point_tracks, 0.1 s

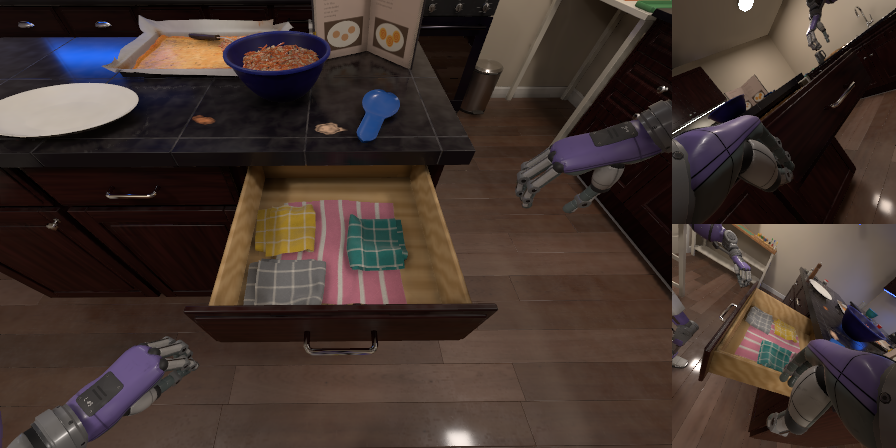R 347 -35 450, 2 62 78, -96 -20 18, 48, tips 15 15 125, 21 77 126, 4 78 126, -13 78 122. L -245 235 451, 24 26 93, -49 86 -12, 0, tips 15 -43 123, 22 -53 125, 4 -51 124, -13 -51 122. Base. Head 0 52. Camera 1318, 0 -62 -78
0: (603.0, 138.0, 0.356)
1: (571.3, 205.4, 0.444)
2: (525.7, 197.7, 0.456)
3: (0.015, 0.015, 0.125)
4: (0.021, 0.077, 0.126)
5: (0.004, 0.078, 0.126)
6: (-0.013, 0.078, 0.122)
10: (112.0, 388.7, 0.339)
11: (181.7, 372.4, 0.450)
12: (188.5, 361.1, 0.452)
13: (0.015, -0.043, 0.123)
14: (0.022, -0.053, 0.125)
15: (0.004, -0.051, 0.124)
16: (-0.013, -0.051, 0.122)
base: (0.000, 0.000, 0.000)
head: (0.001, 0.899)

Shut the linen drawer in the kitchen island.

0: (619.2, 137.2, 0.349)
1: (583.1, 206.6, 0.436)
2: (536.5, 197.5, 0.449)
5: (0.004, 0.078, 0.125)
10: (143.3, 393.6, 0.346)
11: (204.6, 371.5, 0.460)
12: (210.0, 360.0, 0.462)
13: (0.015, -0.045, 0.122)
14: (0.021, -0.050, 0.124)
16: (-0.013, -0.052, 0.122)
